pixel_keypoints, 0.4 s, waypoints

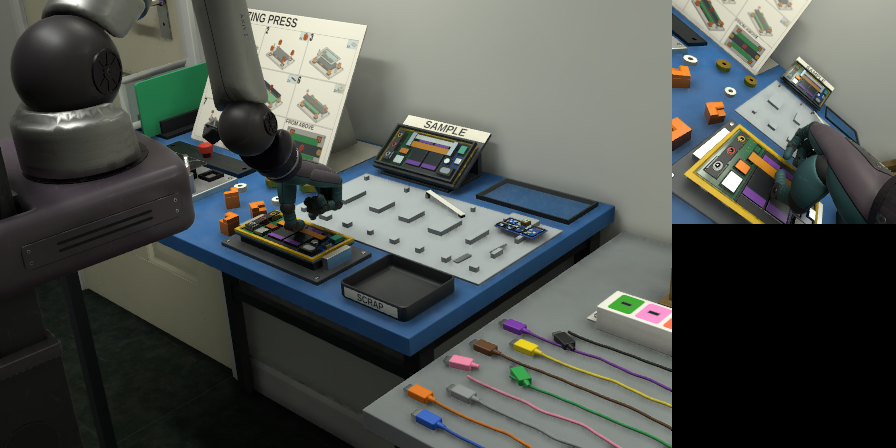R -41 2 1400, 8 87 48, 63 -42 66, 7, tips 18 31 110, 18 61 108, 6 44 74, -10 40 66, -21 39 60. Base. Camera 617, -8 -90 -42

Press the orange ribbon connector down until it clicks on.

R465393499465507498479494501t500500498i500500500m500500500r500500500l500500500 B500500500
